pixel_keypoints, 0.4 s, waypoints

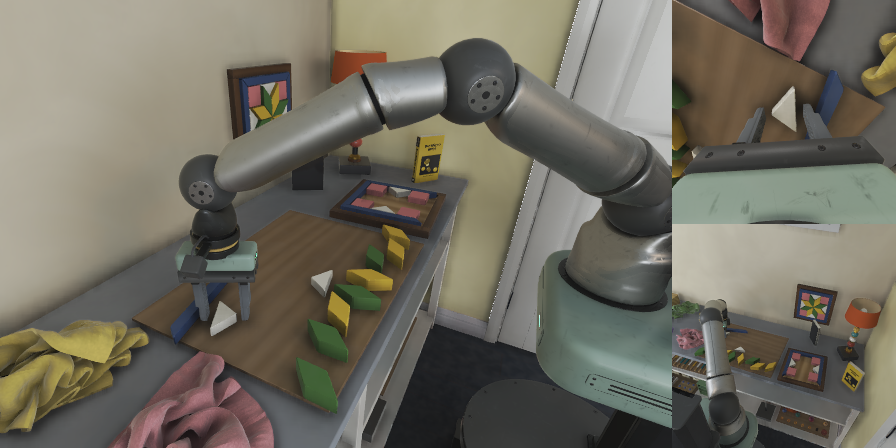R -181 142 616, -4 89 46, -100 -1 -7, 54. Base. Camera 446, 3 -89 -46

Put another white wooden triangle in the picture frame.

R381535501404629499374628502 B500500500
